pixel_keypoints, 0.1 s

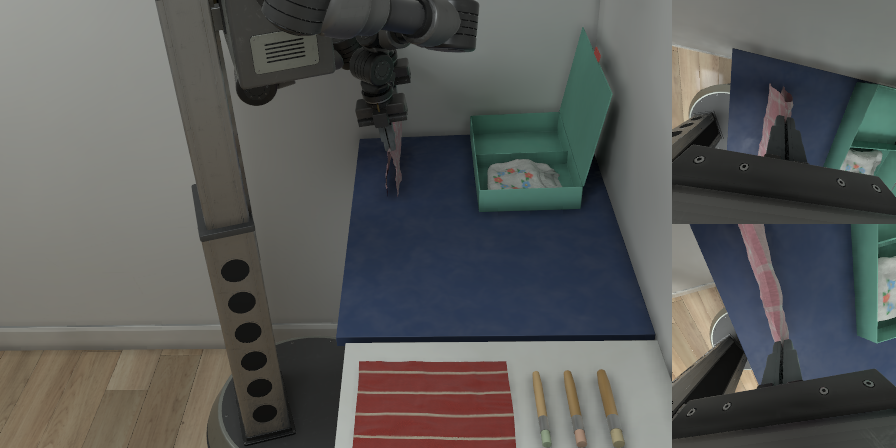R 126 -185 1902, 23 76 61, 97 -12 -22, 2. L 146 -296 2056, 23 75 62, 97 -12 -21, 2. Base. Camera 1093, -9 -81 -57

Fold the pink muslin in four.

R545317500552384500558382501 L551264500562325501556326500
